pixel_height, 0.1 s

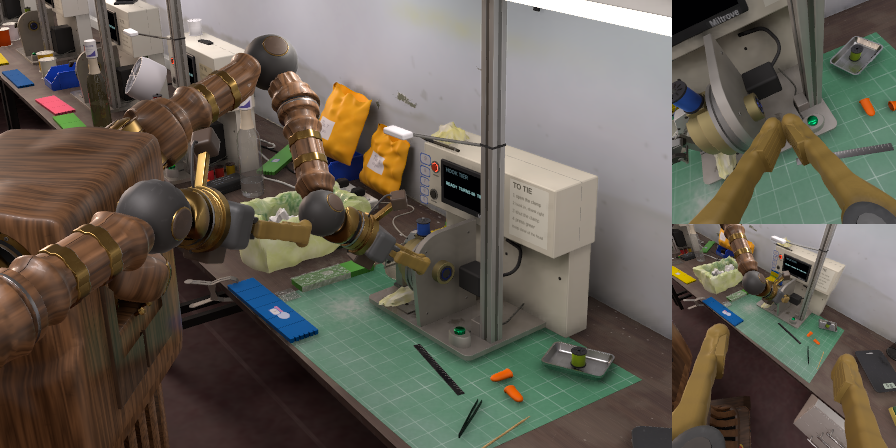R -115 448 1038, 39 41 82, 88 9 -46, 100. L 98 717 1457, 73 61 31, 38 1 -92, 0. Camera 881, -2 40 92, 100 6 0

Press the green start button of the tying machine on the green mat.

R258221433 L443286125493513517500
